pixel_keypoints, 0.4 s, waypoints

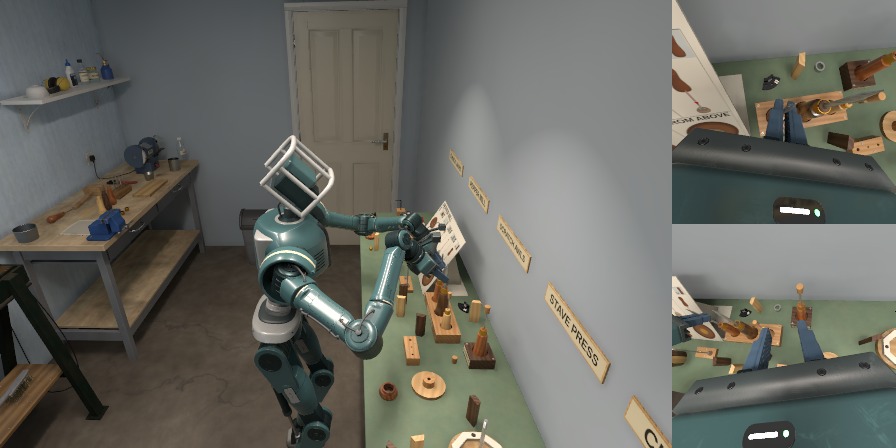R 329 159 1286, 72 52 46, 24 44 -87, 37. L 414 160 1607, 58 80 14, -39 42 -82, 4. Base. Camera 1076, -2 -89 -45

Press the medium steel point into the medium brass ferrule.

R579546500 L587529505603567508604564502
